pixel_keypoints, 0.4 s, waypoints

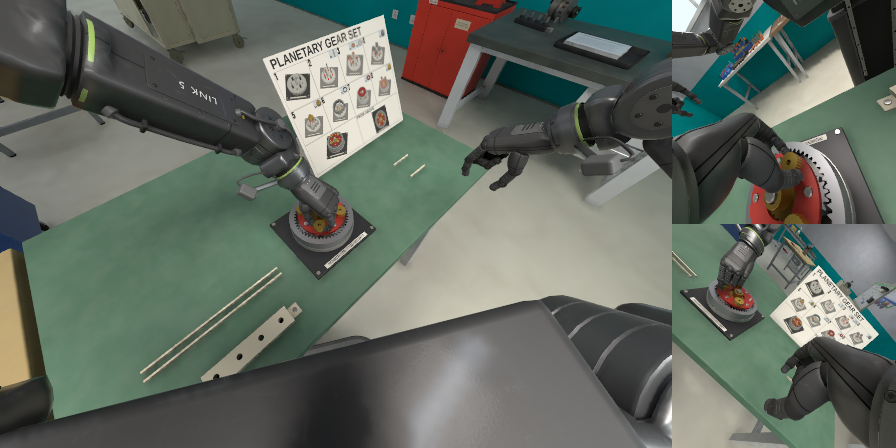R 267 -85 412, 0 54 84, -74 -57 36, 25, tips 12 13 105, 12 66 106, 5 36 62, -9 33 55, -18 33 50. L -31 3 472, 1 54 84, -91 -34 23, 13, tips 14 -19 105, 14 -52 105, 6 -38 53, -9 -35 47, -18 -34 43. Base. Head -13 57. Camera 481, 0 -54 -84

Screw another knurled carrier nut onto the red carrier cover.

R691338501657440498630420503t500501500i500499500m500501500r500500500l500500500 L480442505477497500489502507t499501500i500500500m500500500r501500500l501501501 B500500500 E501500
